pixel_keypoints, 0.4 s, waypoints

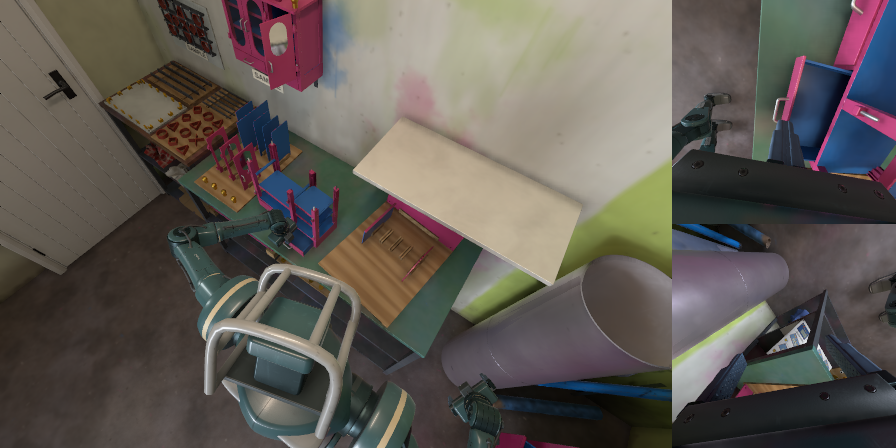R 402 505 954, 21 17 96, -79 61 6, 110. L -200 70 1294, 6 40 91, 65 -71 27, 0. Base. Camera 1234, 3 -51 -86

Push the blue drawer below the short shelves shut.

R638766500 L440528493454530495451536499 B500500500
